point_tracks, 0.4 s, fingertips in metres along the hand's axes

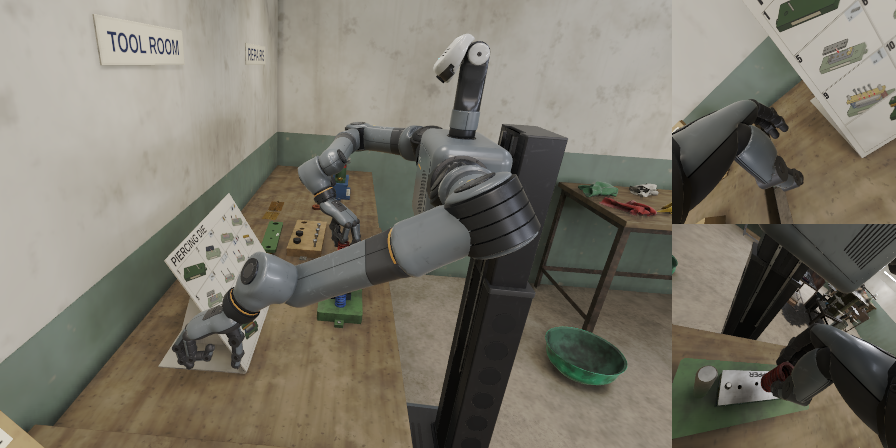R 23 58 1126, -5 92 38, 83 25 -50, 25, tips 16 25 123, 25 65 125, 6 68 125, -14 42 57. L -227 251 726, -6 92 38, 100 8 -3, 65, tips 17 -6 123, 27 -87 125, 6 -87 125, -13 -40 66. Base. Camera 633, 6 -92 -38
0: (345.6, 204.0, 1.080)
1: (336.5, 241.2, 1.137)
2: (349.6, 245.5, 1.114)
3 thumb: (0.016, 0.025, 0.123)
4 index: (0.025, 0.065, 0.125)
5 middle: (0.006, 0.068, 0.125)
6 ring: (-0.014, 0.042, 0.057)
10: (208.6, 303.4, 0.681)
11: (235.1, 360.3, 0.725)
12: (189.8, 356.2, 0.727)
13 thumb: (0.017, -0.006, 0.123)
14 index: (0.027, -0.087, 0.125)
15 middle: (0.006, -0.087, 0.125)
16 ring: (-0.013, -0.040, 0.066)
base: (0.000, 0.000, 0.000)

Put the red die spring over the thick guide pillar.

0: (347.2, 189.0, 1.098)
1: (339.7, 227.4, 1.148)
2: (349.4, 229.4, 1.138)
3 thumb: (0.018, 0.045, 0.118)
4 index: (0.024, 0.057, 0.122)
5 middle: (0.006, 0.058, 0.121)
6 ring: (-0.013, 0.042, 0.057)
10: (209.4, 303.0, 0.681)
11: (235.7, 360.0, 0.725)
12: (190.4, 355.8, 0.727)
15 middle: (0.006, -0.088, 0.124)
